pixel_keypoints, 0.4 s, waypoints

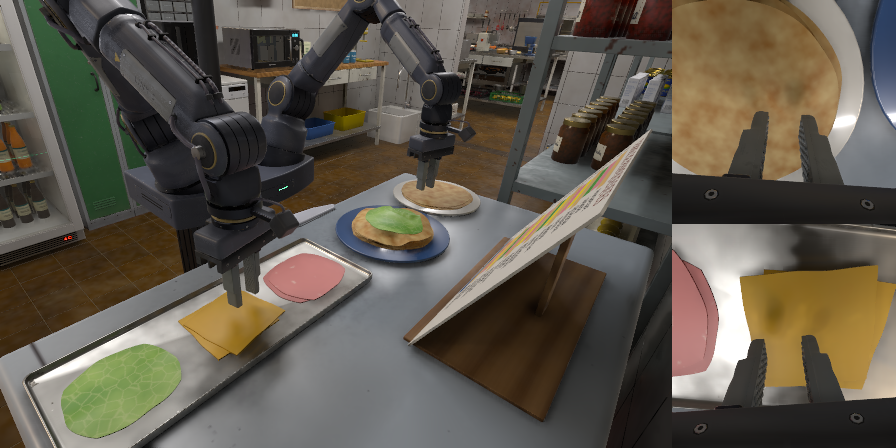R -137 100 564, -4 88 48, -50 40 -77, 26. L 222 -100 942, -4 88 47, -82 24 -52, 23. Base. Camera 402, 4 -88 -48

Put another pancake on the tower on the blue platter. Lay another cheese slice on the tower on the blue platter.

R403512519419603516398627517 L595380508581453507593448507 B500500500
